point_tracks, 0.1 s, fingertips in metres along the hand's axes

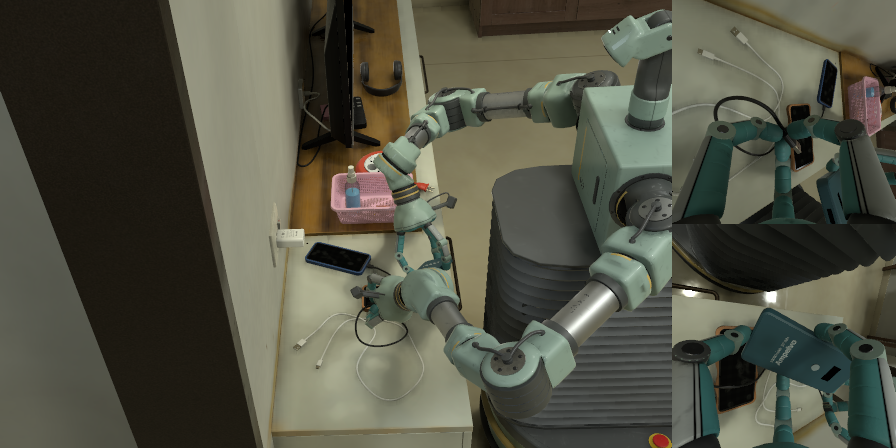R 208 89 1698, 34 93 11, -43 26 -86, 76, tips 0 -49 146, 43 22 148, -36 19 148. L 82 170 1621, -36 21 91, -40 -91 5, 6, tips 0 13 133, 8 -6 132, -8 -7 132. Base. Camera 1280, -7 -77 -63
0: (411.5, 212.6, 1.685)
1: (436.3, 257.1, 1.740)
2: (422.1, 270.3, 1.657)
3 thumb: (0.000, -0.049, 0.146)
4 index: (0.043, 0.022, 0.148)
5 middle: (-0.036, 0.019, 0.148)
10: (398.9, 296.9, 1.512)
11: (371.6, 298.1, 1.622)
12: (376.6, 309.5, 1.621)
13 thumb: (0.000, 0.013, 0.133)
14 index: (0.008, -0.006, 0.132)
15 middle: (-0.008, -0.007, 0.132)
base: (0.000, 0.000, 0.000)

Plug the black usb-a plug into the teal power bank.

0: (411.6, 214.5, 1.682)
1: (439.7, 259.6, 1.721)
2: (421.5, 271.7, 1.660)
3 thumb: (0.000, -0.042, 0.146)
4 index: (0.028, 0.017, 0.146)
5 middle: (-0.019, 0.012, 0.145)
10: (405.2, 293.6, 1.517)
11: (378.2, 295.2, 1.627)
12: (381.5, 304.1, 1.626)
13 thumb: (0.000, 0.008, 0.130)
14 index: (0.005, -0.003, 0.129)
15 middle: (-0.005, -0.003, 0.129)
